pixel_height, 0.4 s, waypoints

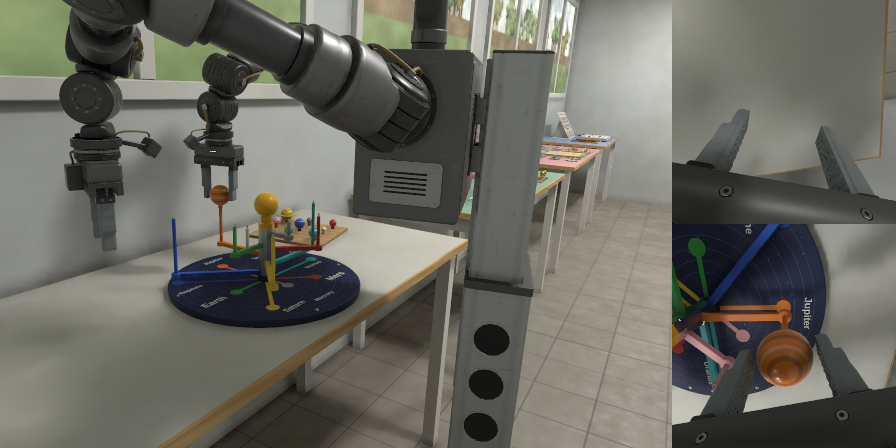R -274 267 1235, 0 100 0, -94 0 35, 59. L -350 238 767, 0 100 0, 54 0 -84, 65. Base. Camera 469, 1 26 97, 100 -3 0

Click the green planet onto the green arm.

R226178236 L104235231 B500500500
